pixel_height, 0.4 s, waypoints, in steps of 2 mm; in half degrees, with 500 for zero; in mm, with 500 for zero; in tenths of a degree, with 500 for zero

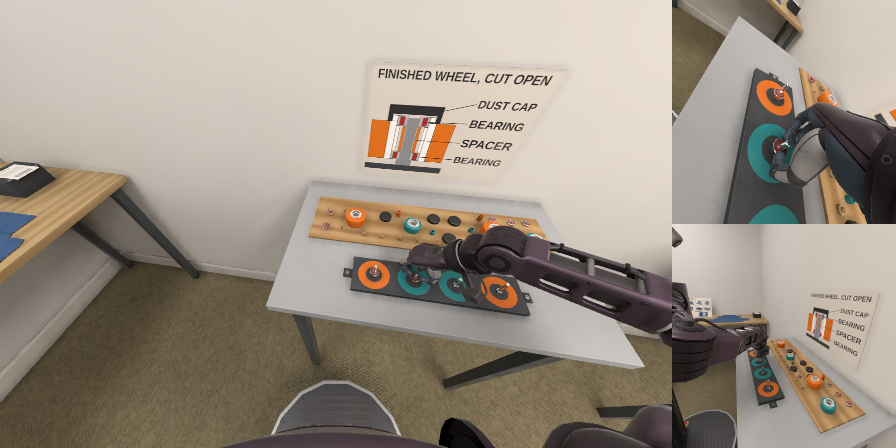R 185 481 256, 0 100 0, -82 0 58, 9, tips 14 24 91, 15 53 92, 6 38 52, -8 35 48, -18 34 43. Base. Camera 1362, 0 75 66, 100 0 0

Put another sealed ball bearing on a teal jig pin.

R414276440500500500504t500496501i500504500m500500501r500500500l500500501 B500500500
